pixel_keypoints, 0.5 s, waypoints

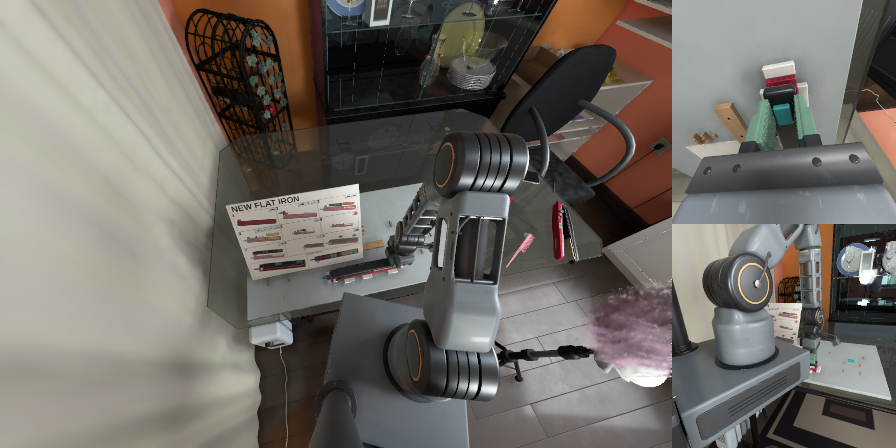R 213 127 821, 0 53 85, 21 83 -52, 25. Base. Head 12 58. Camera 828, 0 -53 -85

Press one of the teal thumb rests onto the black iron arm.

R568524486558539488562556487 B500500500
